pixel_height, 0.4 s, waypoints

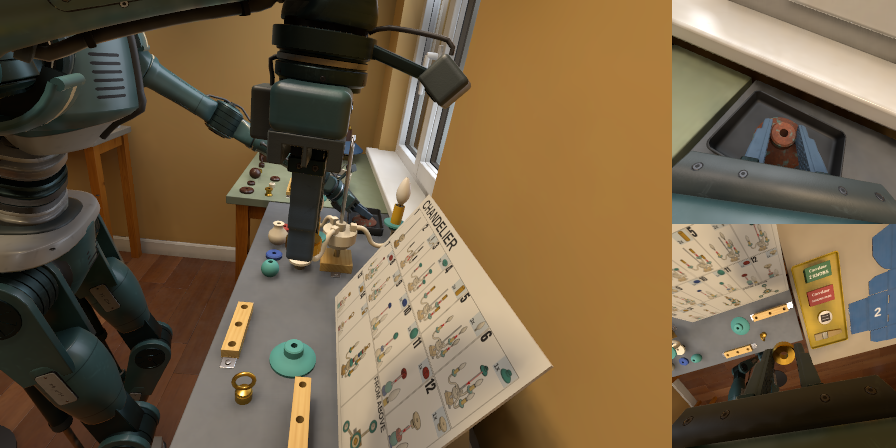R -10 138 270, -1 100 0, -6 0 -100, 29. L 151 445 1063, 80 56 23, 27 1 -96, 33. Base. Camera 483, 5 42 91, 99 -12 0

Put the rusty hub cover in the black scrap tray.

R303233345500500500471 L364213035500500500521 B500500500
